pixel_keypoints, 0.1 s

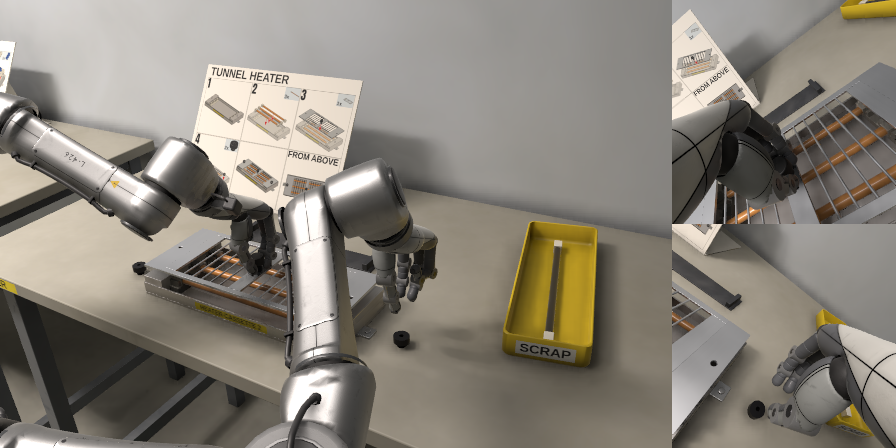R 93 103 931, 6 89 45, 54 -41 74, 20, tips 16 32 134, 26 68 136, 7 69 135, -11 43 72. L -129 65 1068, 9 89 44, -54 42 -73, 11, tips 16 -37 133, 26 -63 135, 6 -66 135, -11 -42 62. Base. Camera 605, -6 -89 -46

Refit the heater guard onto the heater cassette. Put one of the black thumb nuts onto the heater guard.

R562495500556618498571595502t500499500i500500500m500500500r500500500 L410459500417563504425554496t497488496i499506498m501506498r500499500 B500500500
